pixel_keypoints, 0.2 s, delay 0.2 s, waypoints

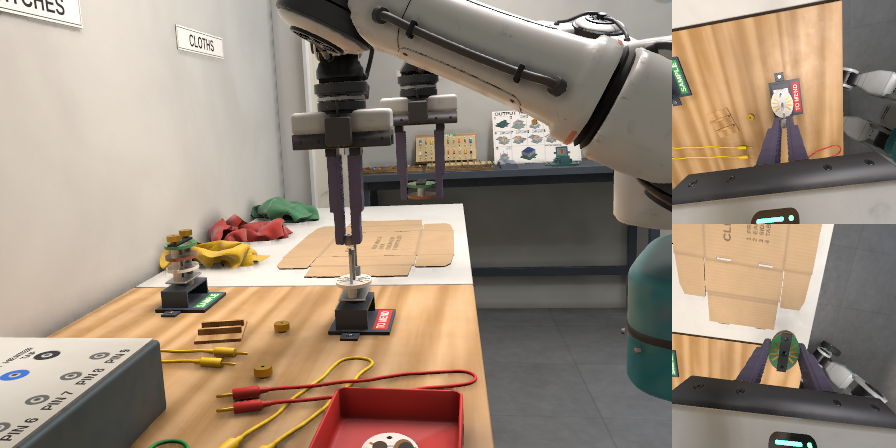R 151 -56 1132, 6 98 17, 98 -3 -18, 49. L 17 14 872, 6 98 17, 98 -3 -19, 10. Base. Camera 294, -6 -98 -17

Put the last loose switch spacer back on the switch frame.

R582349500566452499602450500 L508383499520515501505516498 B500500500
